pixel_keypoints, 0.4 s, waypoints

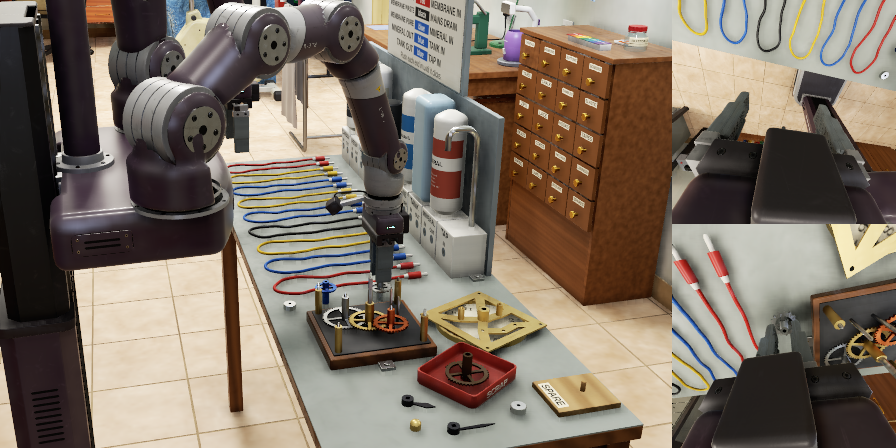R 82 88 1516, -1 93 37, 25 36 -90, 22. L -200 -171 1671, -1 93 37, 29 36 -89, 94. Base. Camera 711, 1 -93 -38

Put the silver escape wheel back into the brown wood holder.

R545490503540573503547588503 L399284500 B500500500
